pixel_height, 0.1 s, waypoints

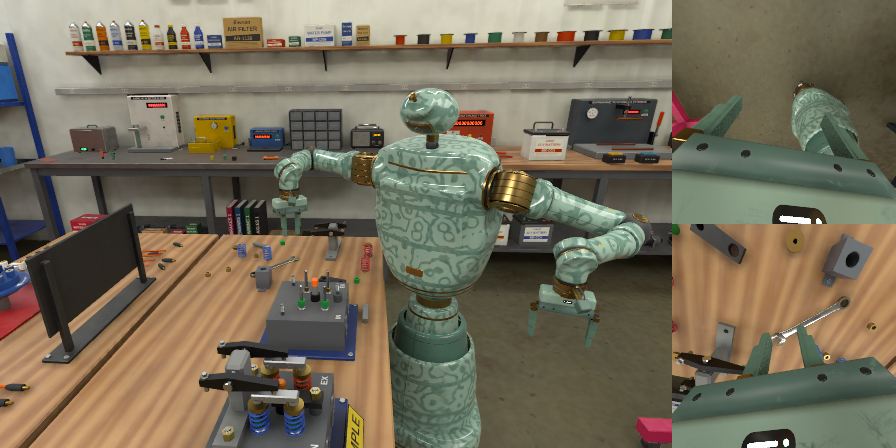R -163 512 1320, 0 100 -1, -90 -1 -43, 36. L 529 600 829, 0 100 0, -92 0 38, 110. Base. Camera 661, 0 35 94, 100 1 0

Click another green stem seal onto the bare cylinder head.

R286229125500501500500 L558335060499501501500 B500501500
